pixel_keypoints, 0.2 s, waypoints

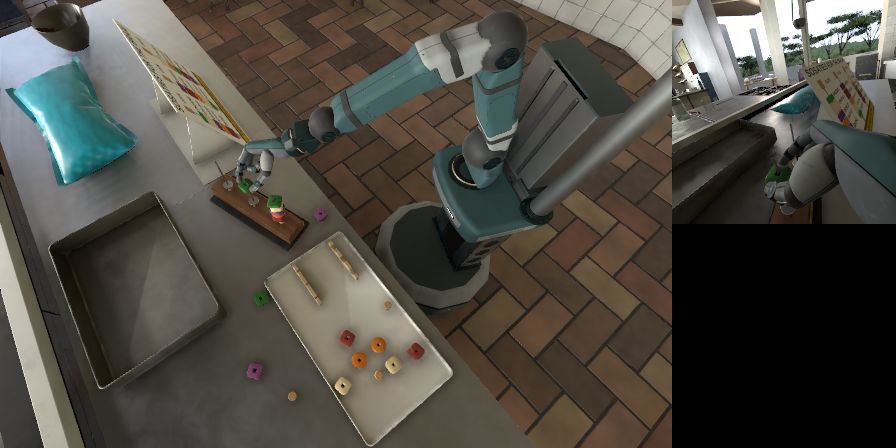R -213 -99 791, -46 84 28, -81 -53 27, 16, tips 15 26 124, 15 69 125, 6 44 66. Camera 810, -1 -44 -90

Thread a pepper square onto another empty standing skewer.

R434383537417450538411445533t500504499i501495499m500500500
